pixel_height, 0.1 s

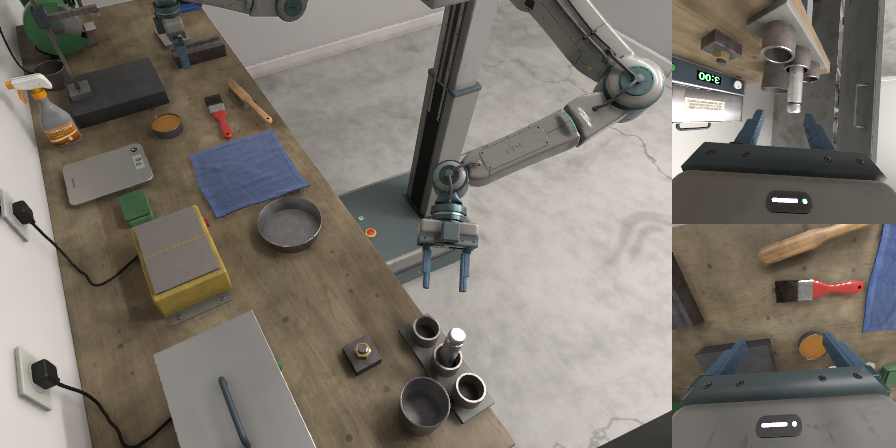R -454 725 1206, 0 100 0, 42 0 -91, 110. L 209 749 444, -10 44 -89, 99 -1 -12, 58. Camera 910, 0 79 62, 100 0 0

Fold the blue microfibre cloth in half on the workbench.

R180053185500500500500 L412261163507509496497
